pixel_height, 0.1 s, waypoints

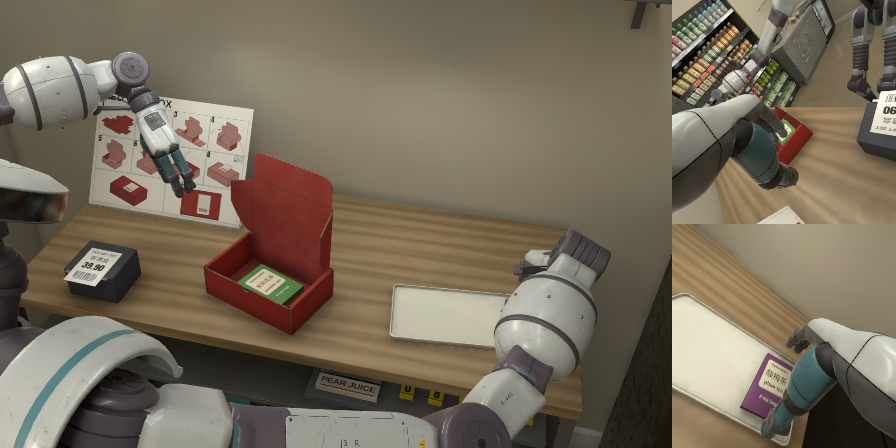R 429 984 1089, -1 100 4, 7 -4 100, 119, tips 21 -19 149, 30 135 151, 5 136 152. L -347 851 1324, 20 98 -1, -57 13 81, 60, tips 22 -18 153, 30 -98 155, 6 -98 155. Base. Camera 1057, 1 59 81, 100 -2 0

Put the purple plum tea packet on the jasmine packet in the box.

R528308048500500500500t500502500 L172181207501499501501t500501500i500501500m500500500 B500500500
